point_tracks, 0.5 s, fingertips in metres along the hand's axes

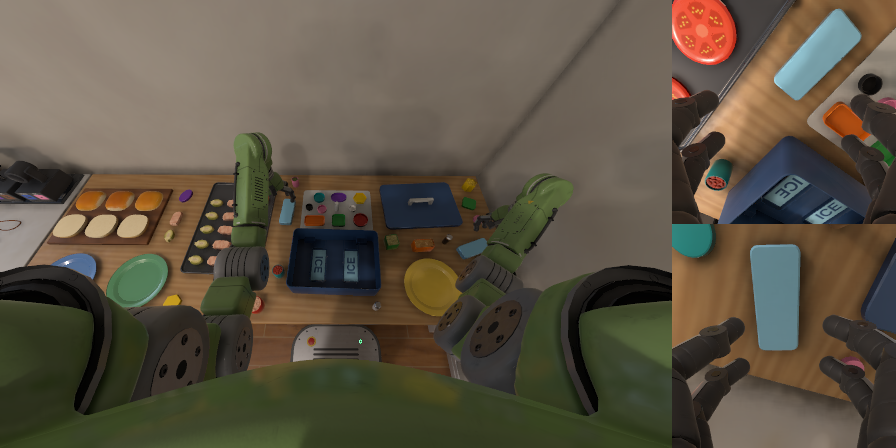R 536 42 788, 0 50 87, -34 -82 47, 58, tips 18 -37 146, 18 37 147, -18 37 147, -18 -37 147. L -216 -71 803, 0 49 87, 81 -51 29, 99, tips 18 58 147, 18 -57 147, -18 -57 147, -18 57 147. Base. Head 0 60. Camera 800, 0 -49 -87
0: (510.5, 217.3, 0.684)
1: (494.9, 244.5, 0.770)
2: (480.2, 225.8, 0.807)
3 thumb: (0.018, -0.037, 0.146)
4 index: (0.018, 0.037, 0.147)
5 middle: (-0.018, 0.037, 0.147)
6 ring: (-0.018, -0.037, 0.147)
10: (265.7, 181.2, 0.699)
11: (289.1, 195.2, 0.820)
12: (259.7, 211.5, 0.786)
13 thumb: (0.018, 0.058, 0.147)
14 index: (0.018, -0.057, 0.147)
15 middle: (-0.018, -0.057, 0.147)
16 ring: (-0.018, 0.057, 0.147)
base: (0.000, 0.000, 0.000)
head: (0.001, 1.052)

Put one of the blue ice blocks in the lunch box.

0: (496.8, 229.6, 0.727)
1: (483.3, 254.0, 0.813)
2: (469.9, 235.5, 0.850)
3 thumb: (0.018, -0.037, 0.147)
4 index: (0.018, 0.037, 0.146)
5 middle: (-0.018, 0.037, 0.146)
6 ring: (-0.018, -0.037, 0.146)
10: (265.6, 181.2, 0.699)
11: (289.1, 195.2, 0.820)
12: (259.6, 211.5, 0.786)
14 index: (0.018, -0.057, 0.146)
15 middle: (-0.018, -0.057, 0.146)
16 ring: (-0.018, 0.057, 0.146)
